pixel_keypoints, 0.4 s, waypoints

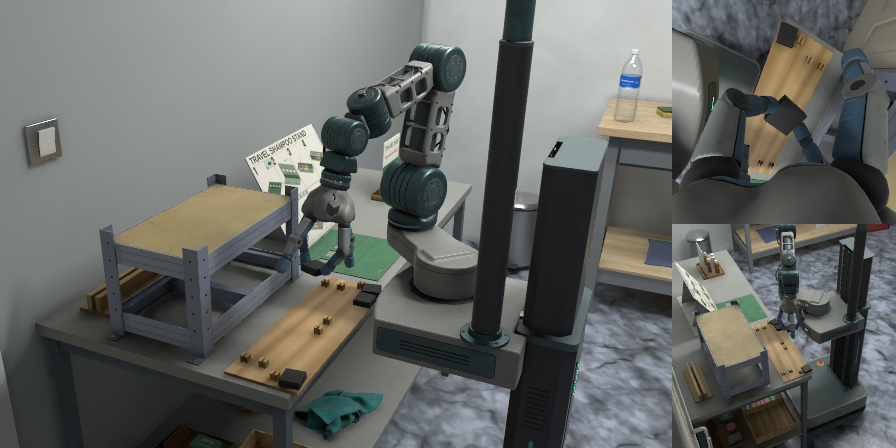R -37 80 1384, -21 96 20, -71 -28 64, 36, tips 0 -24 156, 98 0 155, 0 31 158, -98 0 156. Base. Camera 791, 1 -93 -38

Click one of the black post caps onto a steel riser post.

R498396529486483530476474527t500522489i499500500m500463480r501500500 B500500500
